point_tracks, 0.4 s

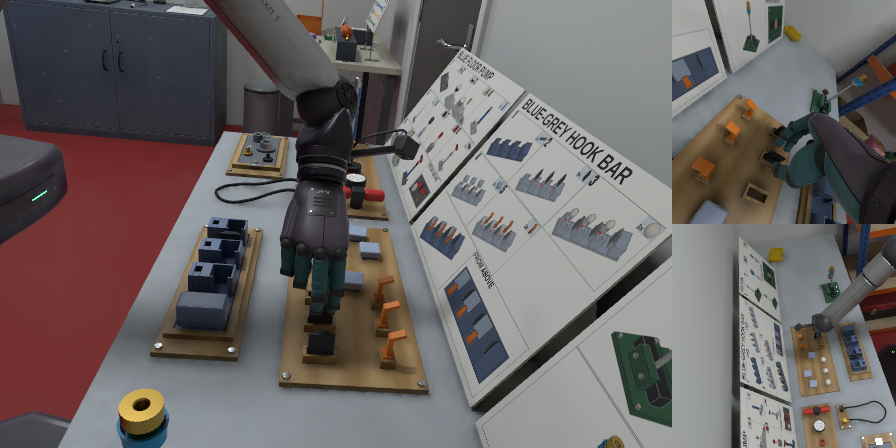R -15 87 631, -10 88 46, 1 47 -88, 23, tips 15 28 124, 24 66 125, 6 66 125, -10 40 66, -21 39 60. Camera 424, 10 -88 -47
0: (332.8, 206.3, 0.575)
1: (323.1, 283.6, 0.650)
2: (322.9, 304.3, 0.612)
3: (0.015, 0.028, 0.124)
4: (0.024, 0.066, 0.125)
5: (0.006, 0.066, 0.125)
6: (-0.010, 0.040, 0.066)
7: (-0.021, 0.039, 0.060)

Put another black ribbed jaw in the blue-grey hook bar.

0: (330.9, 216.0, 0.580)
1: (321.6, 291.8, 0.655)
2: (321.3, 312.6, 0.617)
5: (0.006, 0.065, 0.124)
7: (-0.021, 0.038, 0.059)
